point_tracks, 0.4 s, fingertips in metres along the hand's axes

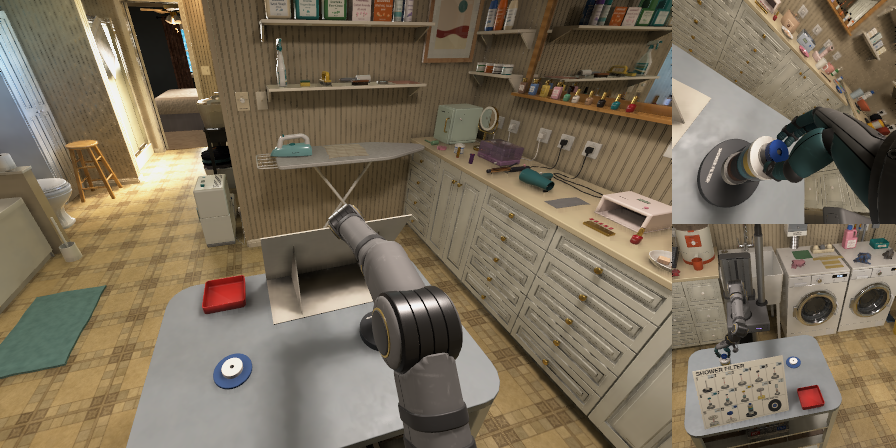R 127 156 738, -1 86 52, 100 4 -5, 34, tips 13 16 104, 18 62 106, 3 62 105. Base. Camera 1537, 0 -86 -51
0: (392.1, 246.6, 0.676)
1: (375.8, 285.8, 0.739)
2: (397.9, 287.0, 0.736)
3 thumb: (0.013, 0.016, 0.104)
4 index: (0.018, 0.062, 0.106)
5 middle: (0.003, 0.062, 0.105)
base: (0.000, 0.000, 0.000)

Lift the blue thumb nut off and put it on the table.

0: (391.1, 247.3, 0.676)
1: (375.9, 284.6, 0.745)
2: (396.8, 289.9, 0.729)
3 thumb: (0.013, 0.017, 0.104)
4 index: (0.018, 0.059, 0.105)
5 middle: (0.003, 0.061, 0.105)
